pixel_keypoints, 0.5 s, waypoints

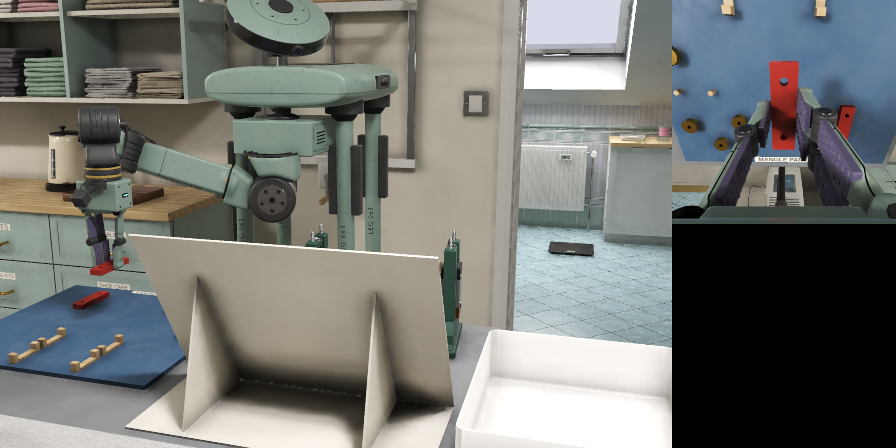R -421 63 1396, 1 98 22, -96 -6 29, 24. Base. Camera 1358, -1 -98 -22

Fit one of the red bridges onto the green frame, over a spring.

R363398465375498467356496465 B500500500
